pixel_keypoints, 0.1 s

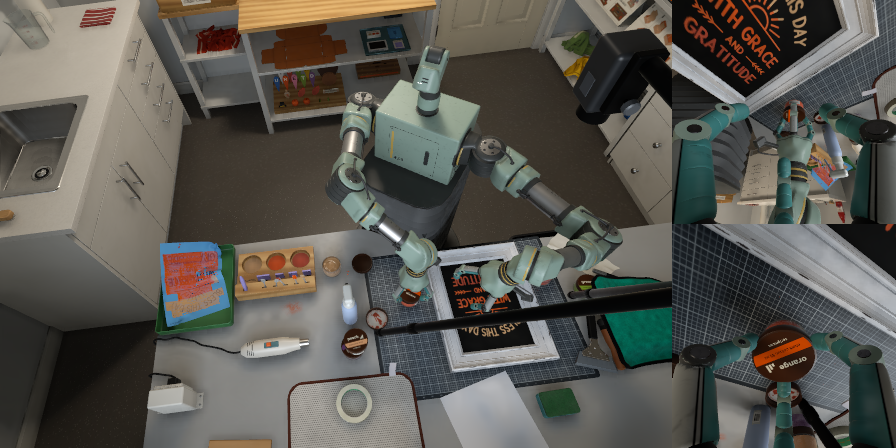R 239 220 1296, 3 58 81, 5 81 -58, 64, tips 0 -40 146, 35 21 146, -35 20 146. L 383 175 1117, -26 34 90, -4 93 -36, 88, tips 0 52 147, 45 -26 146, -45 -26 146. Base. Camera 1280, -7 -53 -84

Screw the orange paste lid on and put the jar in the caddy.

R573576498570586496573615503t500532487i461475479m540478479 L662578500637623499634562501t500500500i500500500m500500500 B500500500
